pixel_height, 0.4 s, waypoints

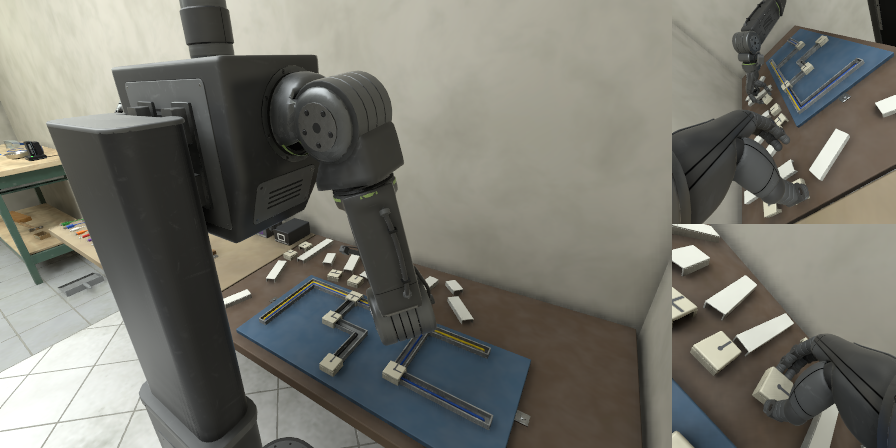R 97 557 822, 0 100 0, 45 0 89, 31, tips 13 16 104, 20 60 105, 5 60 105, -8 34 52, -17 33 47. L -247 441 984, 0 100 0, -85 0 53, 50, tips 13 -8 105, 20 -71 105, 5 -70 105, -9 -34 56, -18 -33 50. Base. Camera 580, -2 42 91, 100 5 0

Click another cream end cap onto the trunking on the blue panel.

R386279050500459500485t502522494i499489497m500489496r500500498l500501497 L264224139500500500501t500499499i500500500m500499500r500500500l501500499 B500500500
